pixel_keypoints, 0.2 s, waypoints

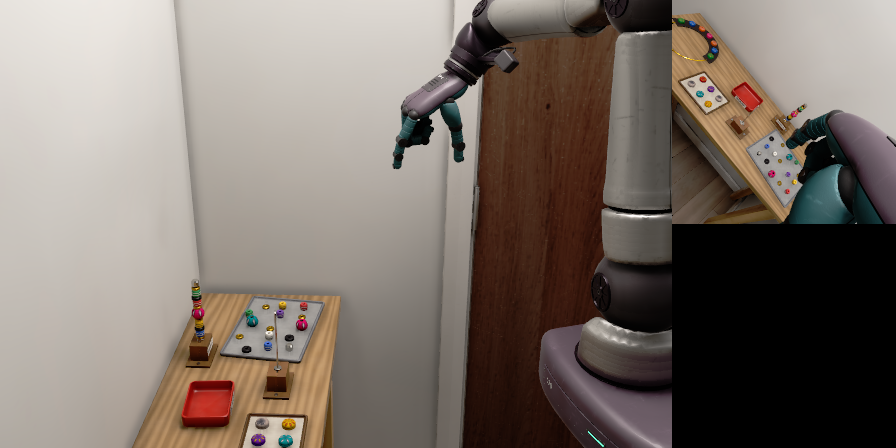R 147 -106 1336, 2 91 41, -97 12 -23, 62, tips 15 -6 124, 15 98 125, 6 43 74, -10 40 67, -21 39 60. Base. Camera 829, -2 -91 -41

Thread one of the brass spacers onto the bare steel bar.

R558347533573450527542452536t501521484i501478483m500500501r500500499l500499501 B500500500
